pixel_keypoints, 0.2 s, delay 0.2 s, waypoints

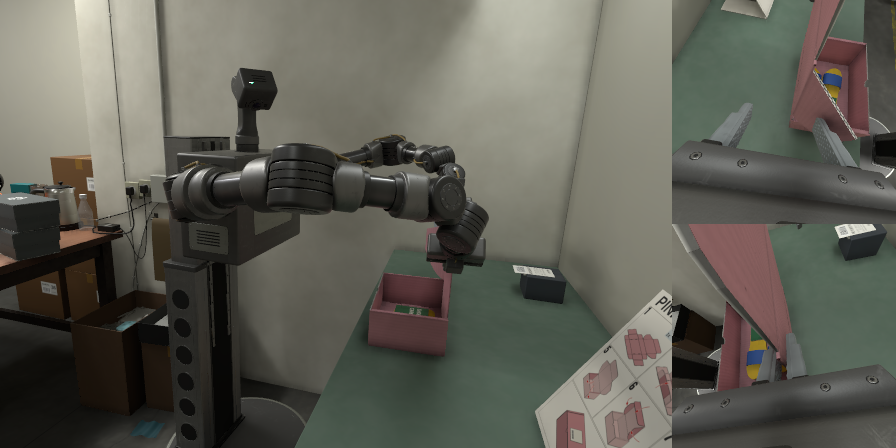R 257 94 895, 15 43 89, 97 8 -21, 8. L 336 37 1132, -9 86 -51, -97 3 23, 80. Base. Camera 493, 3 -97 -23

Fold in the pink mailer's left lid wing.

R619531500608561499618563500 L614475480593524473634525468 B500500500
